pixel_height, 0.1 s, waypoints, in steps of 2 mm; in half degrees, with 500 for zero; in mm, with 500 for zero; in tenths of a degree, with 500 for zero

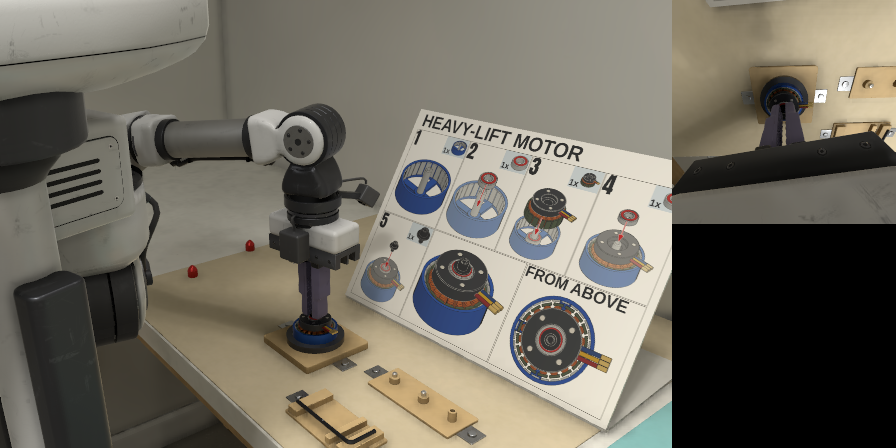R -27 412 788, 1 100 0, 76 0 -65, 7. Base. Camera 1332, 0 36 93, 100 0 0

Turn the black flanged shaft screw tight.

R314304460501581500493 B500500500
